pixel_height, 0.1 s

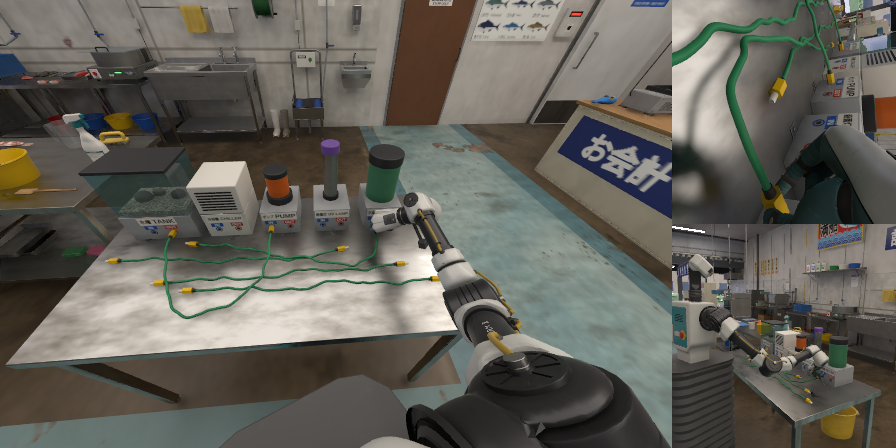R 159 611 608, -13 81 58, -98 -1 -20, 6, tips 15 31 124, 16 59 125, 6 45 62, -10 43 56, -22 42 51. Base. Head -24 42. Camera 659, 1 69 72, 100 -1 0

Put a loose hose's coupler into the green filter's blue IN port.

R374228049500500500494t499513497i502486495m500500500r500500500l500500500 B500500500 E500500
